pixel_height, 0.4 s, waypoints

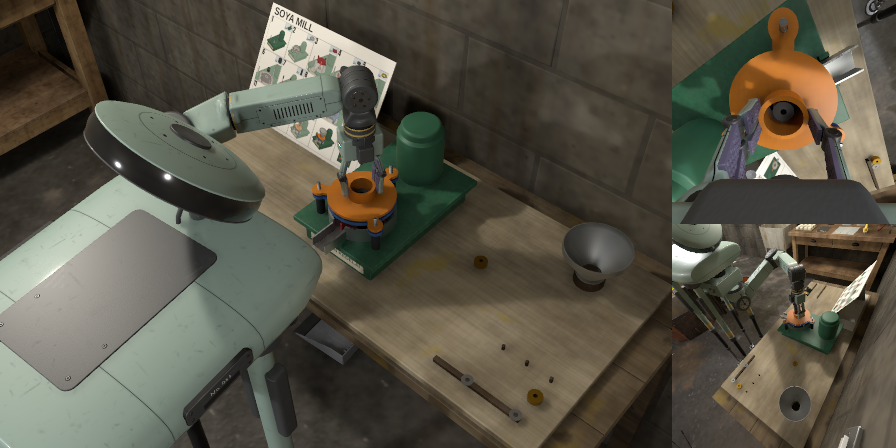R -1 1099 1168, -1 100 -1, -96 -1 -26, 58. Base. Camera 1285, -4 72 69, 100 5 0

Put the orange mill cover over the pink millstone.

R360184184500500500511 B500500500
